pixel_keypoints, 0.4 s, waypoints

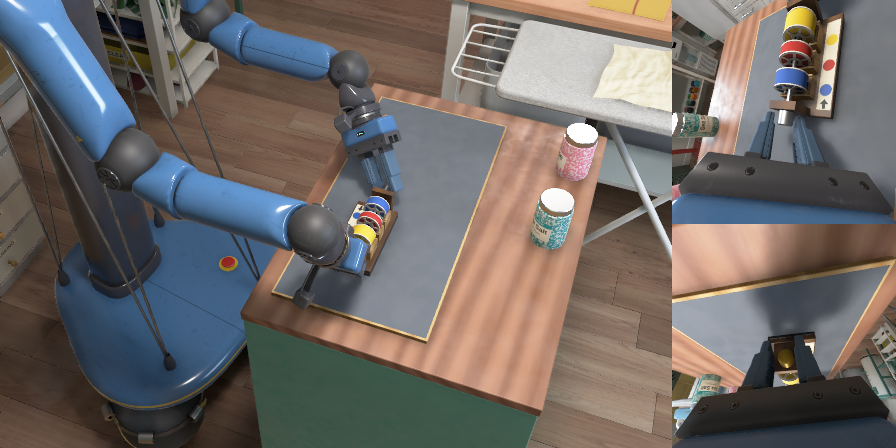R 21 69 1321, 24 26 94, -93 -22 30, 31. L 94 -66 1444, 32 95 4, -72 22 66, 28. Base. Camera 1069, 0 -68 -73

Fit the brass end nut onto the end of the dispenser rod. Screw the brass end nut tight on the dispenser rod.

R457536531524554492503565507 L564351478537440494562450509
